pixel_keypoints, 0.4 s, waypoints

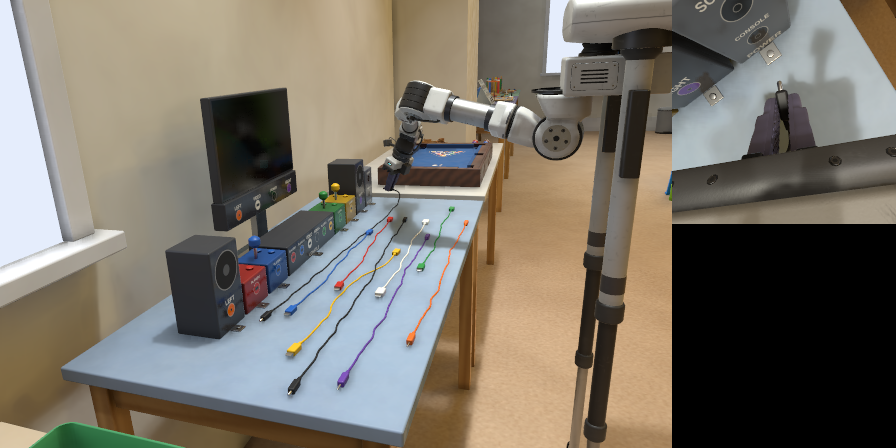R 192 -134 1869, -27 80 54, 67 -25 70, 11. Base. Camera 500, -6 -96 -29

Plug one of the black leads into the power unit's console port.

R560406519546450513549449510 B500500500
